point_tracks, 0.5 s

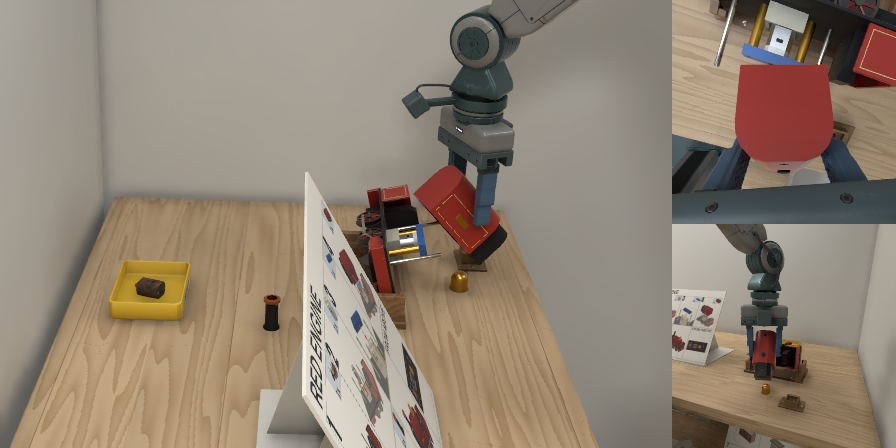R 172 -24 1454, -4 91 41, -40 -39 83, 59. Camera 1499, 5 -91 -40
0: (476.3, 116.8, 1.405)
1: (482.7, 216.3, 1.422)
2: (452.7, 193.3, 1.487)

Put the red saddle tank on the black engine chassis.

0: (478.3, 98.4, 1.397)
1: (480.2, 195.4, 1.422)
2: (458.9, 179.8, 1.469)
